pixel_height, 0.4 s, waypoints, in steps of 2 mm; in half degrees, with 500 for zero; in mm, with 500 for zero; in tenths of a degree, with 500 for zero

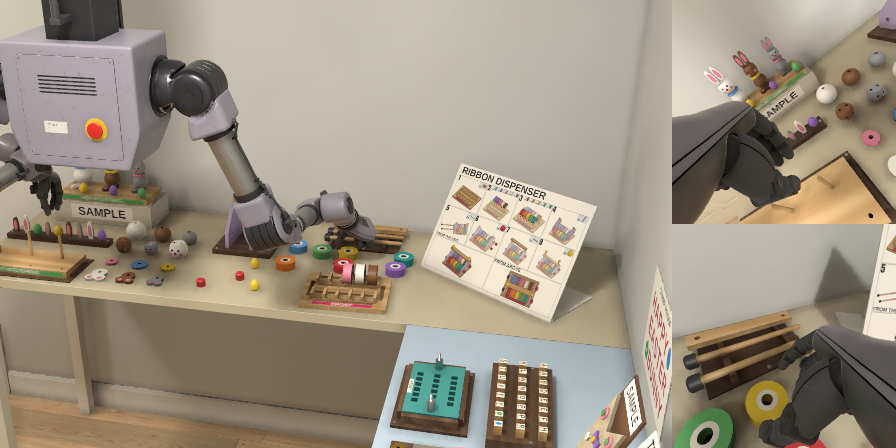R 44 997 2145, -24 88 42, 89 3 46, 42, tips 15 7 124, 24 85 126, 5 44 74, -11 40 66, -27 37 59. L -758 874 2105, 0 100 0, -21 0 -98, 20, tips 15 -30 125, 22 -65 126, 5 -64 125, -11 -40 67, -27 -37 59. Base. Camera 1849, 0 40 92, 100 0 0

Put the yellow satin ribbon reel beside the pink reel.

R349244423500506500500t500499500i500500500m500500500r500500500l500500500 L050207487500500500501t500500500i500501500m500500500r500499500l500500500 B500500500
